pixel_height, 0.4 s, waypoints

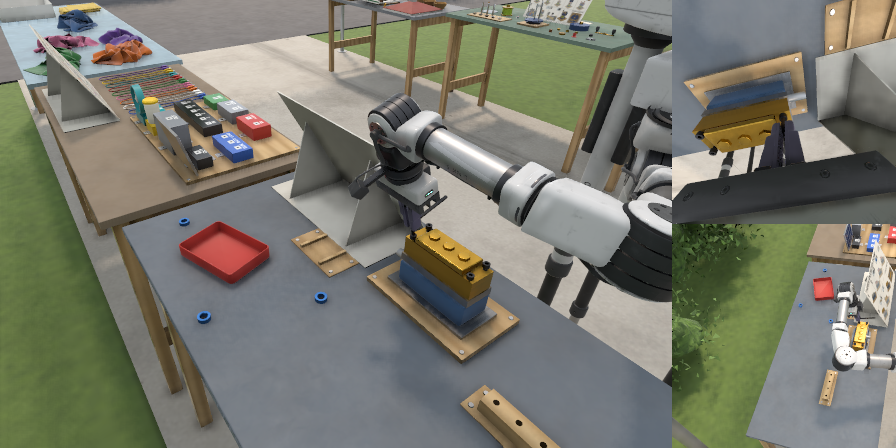R 143 474 676, 24 95 19, -58 -1 81, 5. Base. Camera 639, 0 58 82, 100 0 0

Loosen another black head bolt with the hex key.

R415219163479500530495
